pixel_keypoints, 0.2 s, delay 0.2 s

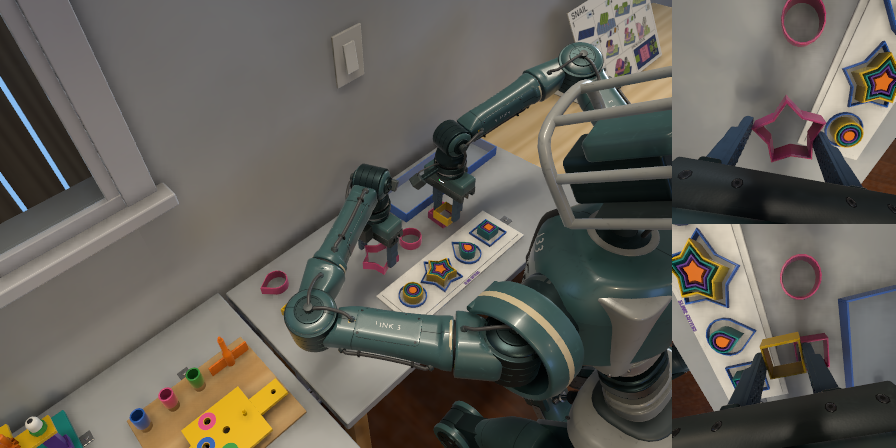R 259 -32 1231, 10 69 72, -65 -50 57, 43. L 91 62 1162, 11 69 72, 72 44 -53, 73. Base. Camera 963, -10 -69 -71

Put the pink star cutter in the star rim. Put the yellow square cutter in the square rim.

R651427488656494489637477487 L583485488598558488568528488 B500500500
